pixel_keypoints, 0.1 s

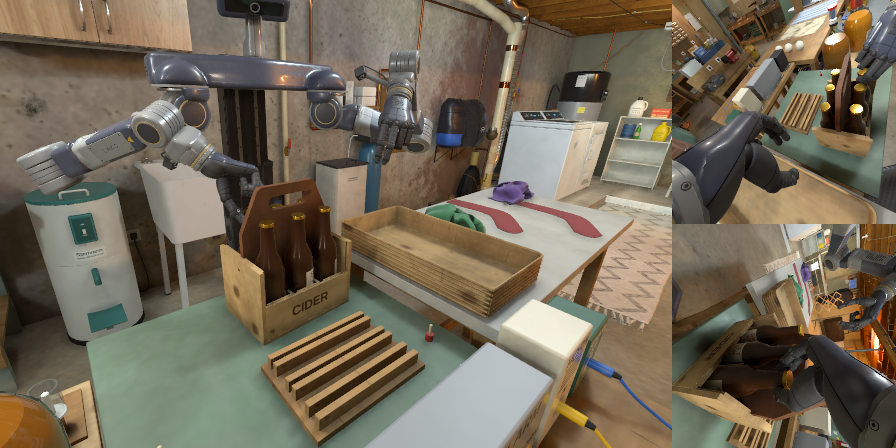R -176 -17 689, 36 93 0, 72 -27 64, 20, tips 12 27 124, 23 62 126, 6 61 125, -10 43 56, -22 42 51. L 105 -160 781, -20 91 37, 5 -37 93, 45, tips 15 -17 124, 24 -76 125, 7 -77 125, -10 -40 66, -21 -39 59. Base. Camera 463, 3 -93 -36

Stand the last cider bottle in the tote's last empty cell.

R392408495407491503418487490t505525492i499485494m500491496r500500500l500500500 L557318500542394504544401496t500500500i500499500m500500500r500499500l500500500 B500500500
